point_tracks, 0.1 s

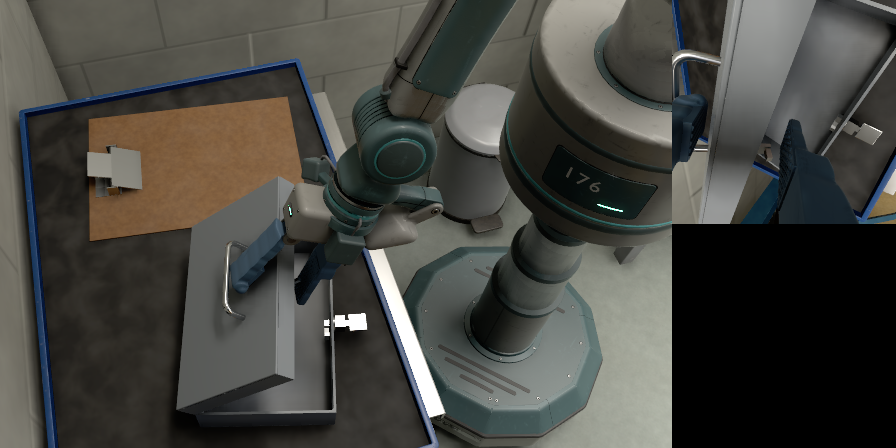R -45 76 860, -41 66 63, 89 15 42, 66. Camera 908, 4 -52 -85
0: (338.4, 220.2, 0.784)
1: (263.2, 282.9, 0.841)
2: (329.6, 290.9, 0.878)

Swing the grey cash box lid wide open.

0: (310.1, 204.0, 0.761)
1: (231.6, 270.4, 0.813)
2: (300.6, 280.0, 0.853)
